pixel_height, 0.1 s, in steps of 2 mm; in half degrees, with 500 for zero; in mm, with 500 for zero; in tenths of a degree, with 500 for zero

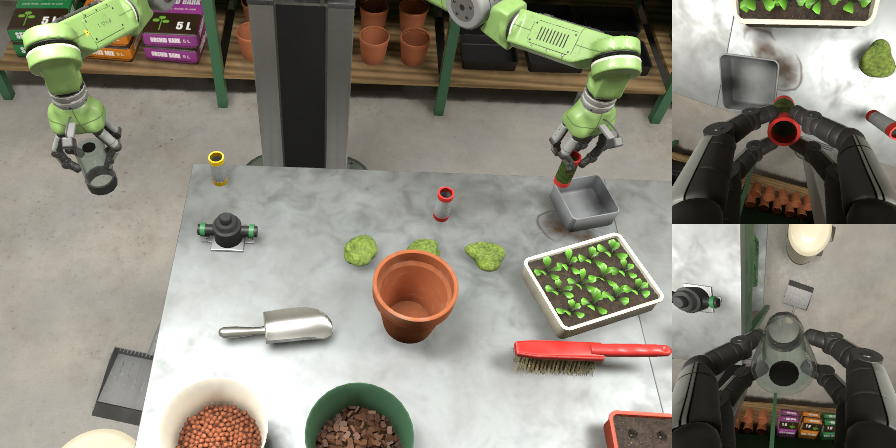R -435 990 881, 0 100 0, -99 0 -11, 39, tips 19 -27 145, 18 28 146, -18 26 146, -18 -25 145. L 495 1049 951, -1 100 1, -95 0 -31, 10, tips 19 13 146, 18 -13 146, -18 -13 146, -18 13 146. Base. Camera 2110, 1 80 60, 100 -2 0

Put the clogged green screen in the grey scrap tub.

R092157560500500500485t499535483i503451471m503455475r503543477 L593155531499499500490t500499499i501503499m501501499r501498499 B500500500
